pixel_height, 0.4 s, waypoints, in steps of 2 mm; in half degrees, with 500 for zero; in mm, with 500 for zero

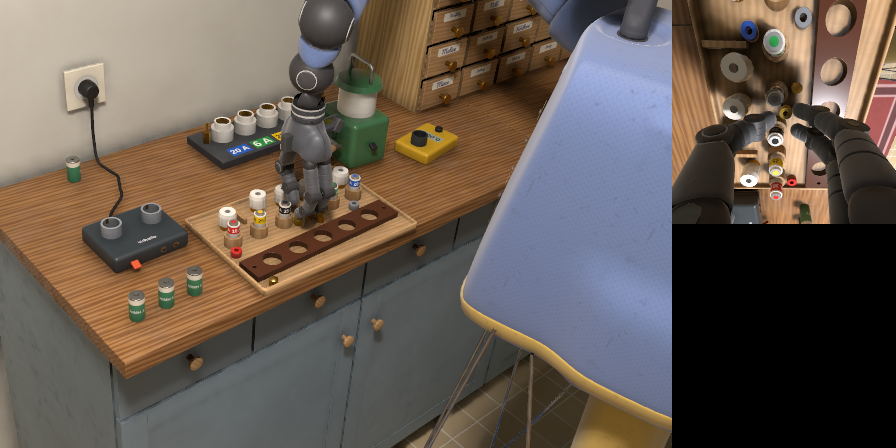R 19 902 1359, 0 100 0, 61 0 -79, 20, tips 0 -22 177, 15 20 178, -15 20 178. Camera 1817, 5 57 82, 100 -9 0

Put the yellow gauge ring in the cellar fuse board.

R298213444500507500499t500500500i500500500m500500501
